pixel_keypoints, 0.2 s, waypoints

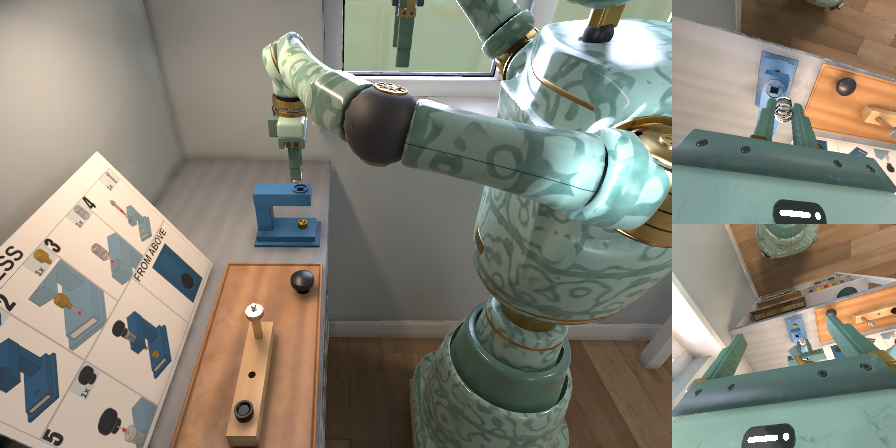R 109 -296 684, 0 79 61, -7 61 -79, 110. L -80 -108 808, 0 80 60, 1 60 -80, 22. Base. Camera 589, 1 -79 -61

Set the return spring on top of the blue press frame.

R571126499 L460340529463427538463420516 B500500500
